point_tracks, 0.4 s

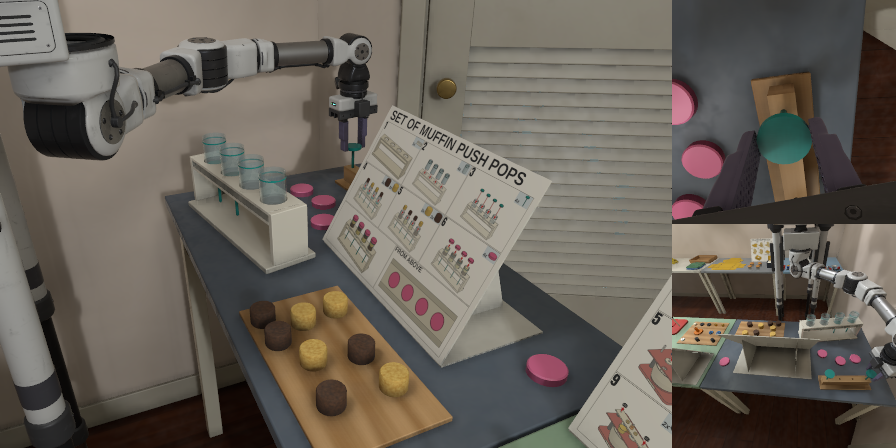R 41 -195 1375, 0 89 45, 82 -26 51, 40. Base. Camera 550, 0 -89 -45
0: (352.5, 93.9, 1.321)
1: (341.9, 145.3, 1.359)
2: (361.8, 140.7, 1.390)
base: (0.000, 0.000, 0.000)

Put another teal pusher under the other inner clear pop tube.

0: (352.6, 82.0, 1.308)
1: (342.9, 133.9, 1.348)
2: (361.0, 130.0, 1.376)
